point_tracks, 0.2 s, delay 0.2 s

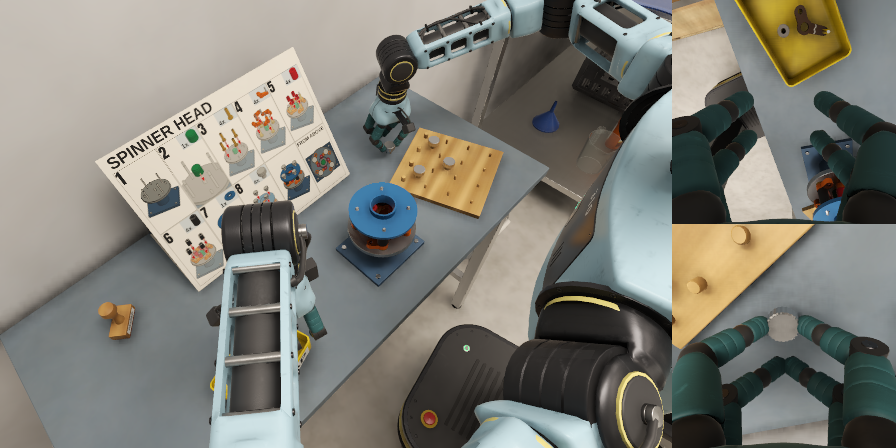R 117 -200 975, 1 50 87, -91 37 -20, 19, tips 18 -18 130, 19 17 131, -19 6 127, -19 -5 127. L -63 135 595, 5 56 83, -50 -70 50, 46, tips 19 31 131, 19 -31 131, -19 -32 131, -19 31 131. Base. Camera 739, -5 -56 -82
0: (390.0, 99.3, 0.872)
1: (392.0, 135.4, 0.979)
2: (377.5, 140.8, 0.972)
3: (0.018, -0.018, 0.130)
4: (0.019, 0.017, 0.131)
5: (-0.019, 0.006, 0.127)
6: (-0.019, -0.005, 0.127)
10: (277.9, 279.9, 0.496)
11: (281.3, 299.0, 0.612)
12: (302.1, 336.6, 0.579)
13: (0.019, 0.031, 0.131)
14: (0.019, -0.031, 0.131)
15: (-0.019, -0.032, 0.131)
16: (-0.019, 0.031, 0.131)
base: (0.000, 0.000, 0.000)

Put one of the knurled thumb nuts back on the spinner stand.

0: (389.2, 83.2, 0.787)
1: (384.0, 125.6, 0.895)
2: (379.2, 132.6, 0.883)
3: (0.019, -0.004, 0.124)
4: (0.019, -0.006, 0.121)
5: (-0.019, -0.004, 0.122)
6: (-0.019, 0.005, 0.121)
10: (277.9, 280.0, 0.496)
11: (281.4, 299.2, 0.612)
12: (302.1, 336.6, 0.579)
13: (0.019, 0.031, 0.130)
14: (0.019, -0.032, 0.131)
16: (-0.019, 0.032, 0.131)
